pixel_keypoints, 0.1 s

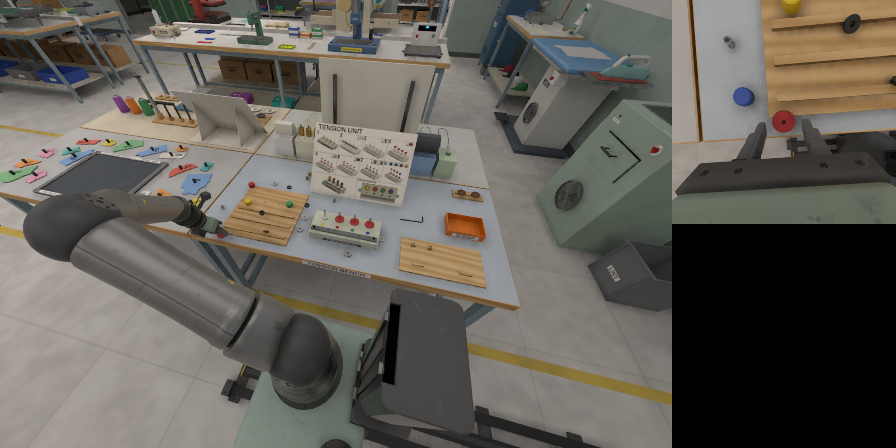R -455 31 891, 8 34 94, 97 18 -15, 51. Base. Camera 736, 0 -64 -77

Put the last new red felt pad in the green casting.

R365496518376510515392515515 B500500500
